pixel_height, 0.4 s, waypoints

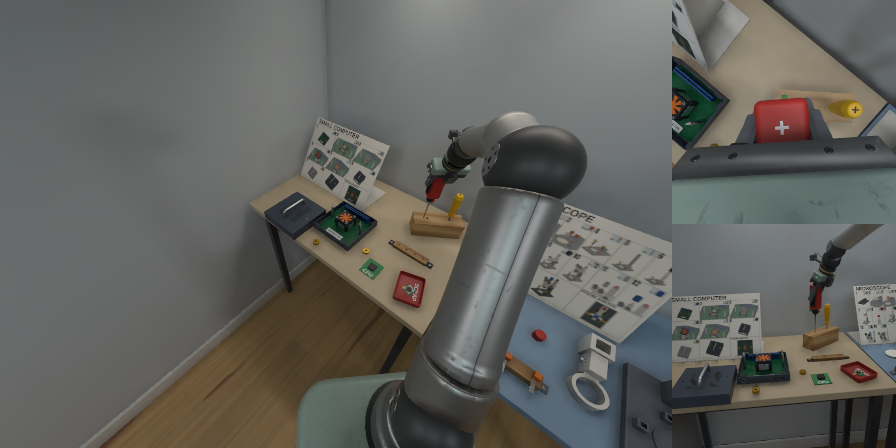R 344 494 678, -2 89 45, 100 1 3, 42. Head -5 46. Camera 740, 0 72 70, 100 0 0

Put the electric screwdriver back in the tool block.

R440179251500516499490
